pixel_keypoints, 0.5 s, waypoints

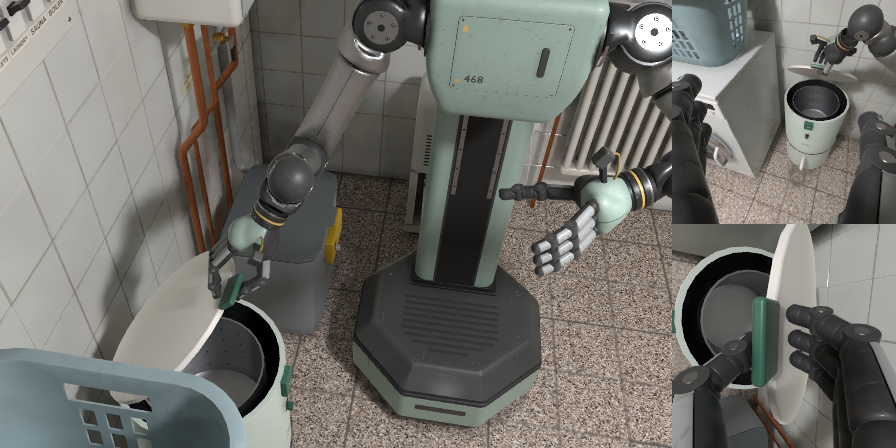R -197 109 1202, -52 78 34, -84 -40 -36, 22, tips 0 -28 145, 23 11 146, 0 11 146, -23 11 146. L 278 0 995, -95 31 9, -13 -63 76, 126, tips 0 76 145, 23 -74 147, 0 -74 147, -23 -74 147. Camera 1811, 0 -70 -71

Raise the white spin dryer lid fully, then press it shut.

R363456468343548466324534472t500501500i500495500m500495500r500495500 L768461500
